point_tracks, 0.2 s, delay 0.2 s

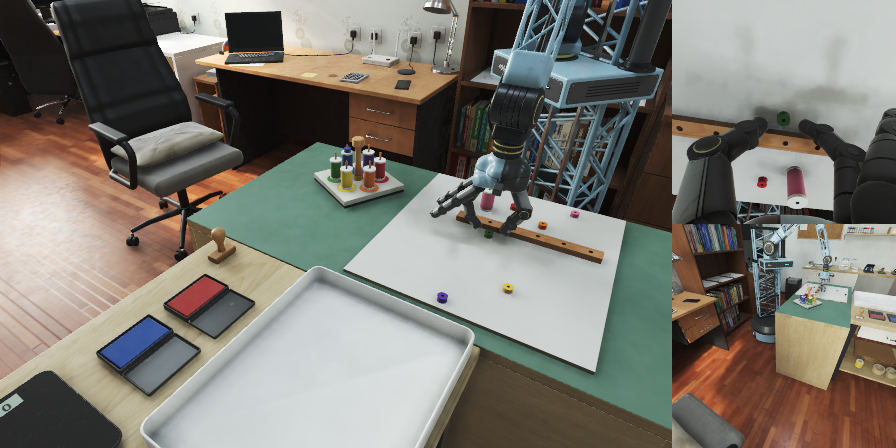R 359 -2 1005, 2 83 56, -89 -24 38, 41, tips 0 -34 175, 30 124 157, 0 30 178, -30 125 157. Base. Camera 1390, -2 -83 -56
0: (500.1, 176.2, 0.938)
1: (503.6, 225.3, 0.994)
2: (476.6, 219.1, 1.017)
3: (0.000, -0.034, 0.175)
4: (0.030, 0.124, 0.157)
5: (0.000, 0.030, 0.178)
6: (-0.030, 0.125, 0.157)
base: (0.000, 0.000, 0.000)

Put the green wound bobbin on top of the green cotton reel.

0: (499.0, 181.7, 0.946)
1: (497.0, 229.0, 1.006)
2: (480.9, 225.2, 1.020)
3: (0.000, -0.021, 0.175)
4: (0.030, 0.124, 0.158)
5: (0.000, 0.019, 0.178)
